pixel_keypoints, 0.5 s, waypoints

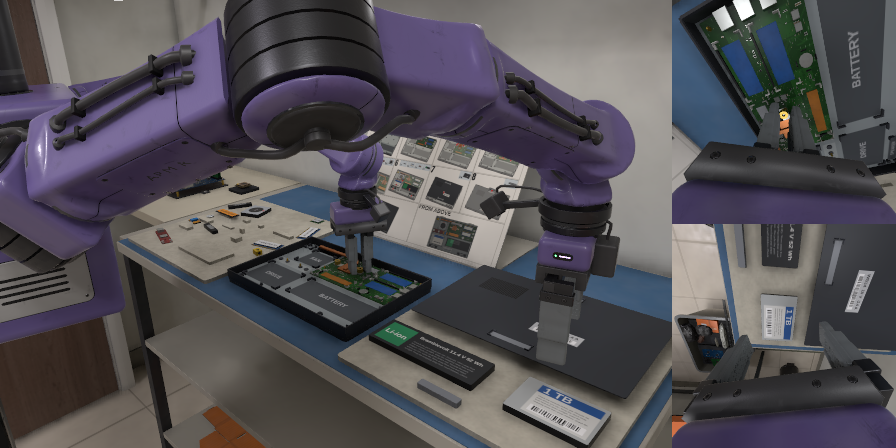R 256 118 595, 4 94 34, 52 -32 80, 94. L 44 77 976, 4 94 35, -97 12 -19, 17. Base. Camera 445, -4 -94 -35

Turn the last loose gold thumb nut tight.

R733506501 L521469500517562502528559499 B500500500
